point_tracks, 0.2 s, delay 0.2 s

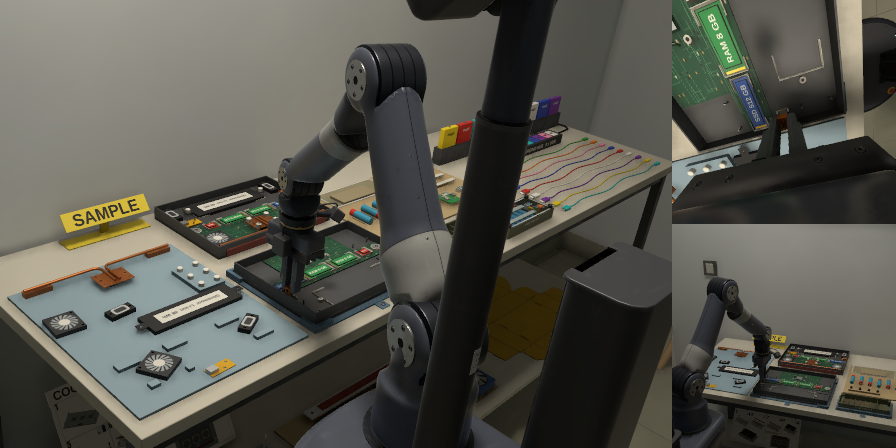R -85 115 1471, -10 90 43, 72 37 -59, 13. Base. Camera 809, 10 -89 -44
0: (295.6, 227.0, 1.420)
1: (284.7, 279.5, 1.481)
2: (296.3, 286.5, 1.462)
base: (0.000, 0.000, 0.000)

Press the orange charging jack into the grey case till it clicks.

0: (295.7, 231.0, 1.423)
1: (285.8, 283.8, 1.483)
2: (295.3, 289.7, 1.467)
